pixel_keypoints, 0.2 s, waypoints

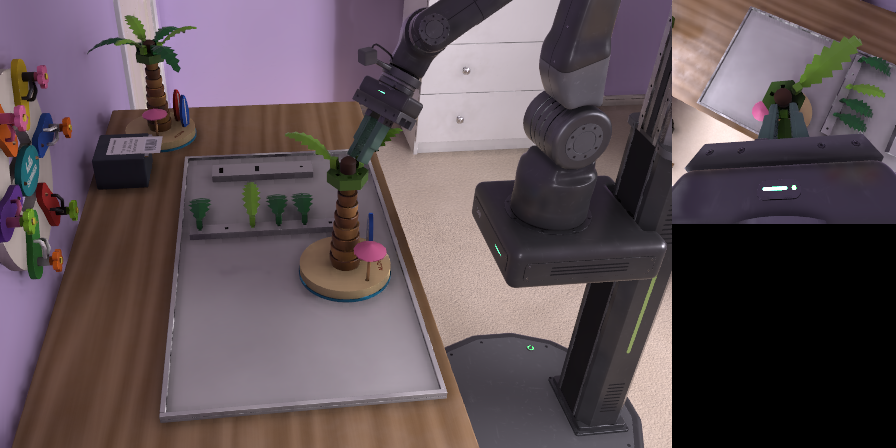R 40 -119 1201, -47 87 17, -61 -46 64, 16. Base. Camera 838, 2 -82 -57

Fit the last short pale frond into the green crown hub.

R564278496537380495522366498 B500500500
